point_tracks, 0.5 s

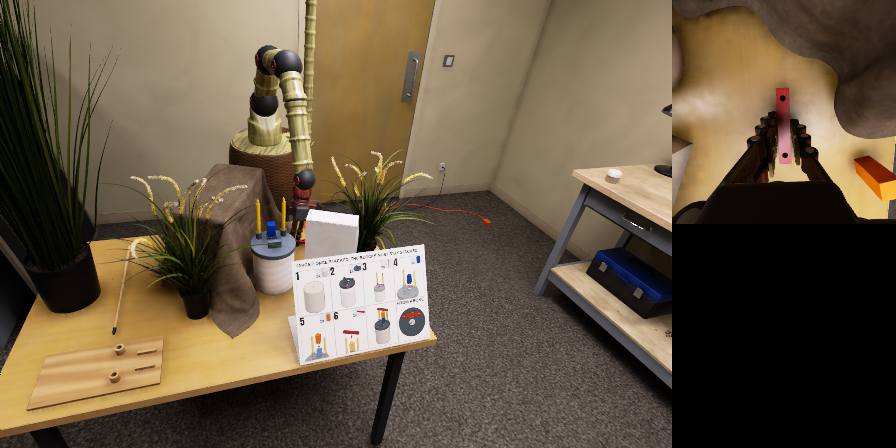R -175 66 1568, -21 84 50, -30 -54 79, 17. Base. Camera 943, 7 -84 -54
0: (296.9, 214.1, 1.508)
1: (293.3, 241.8, 1.553)
2: (291.4, 236.6, 1.583)
base: (0.000, 0.000, 0.000)

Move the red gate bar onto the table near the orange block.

0: (296.8, 215.7, 1.513)
1: (293.0, 242.6, 1.562)
2: (291.5, 238.6, 1.584)
